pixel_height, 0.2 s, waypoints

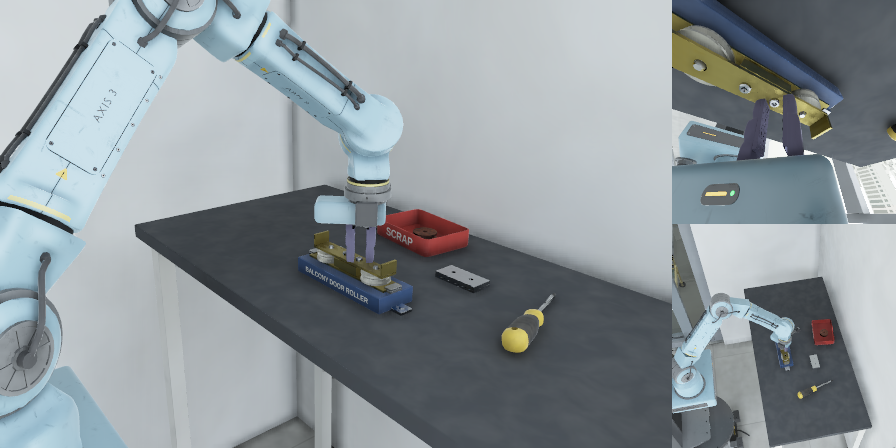R 49 350 857, 0 100 0, 100 0 -8, 17. Base. Camera 412, 0 33 94, 100 -1 0

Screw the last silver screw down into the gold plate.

R364252061500445500500 B500500500
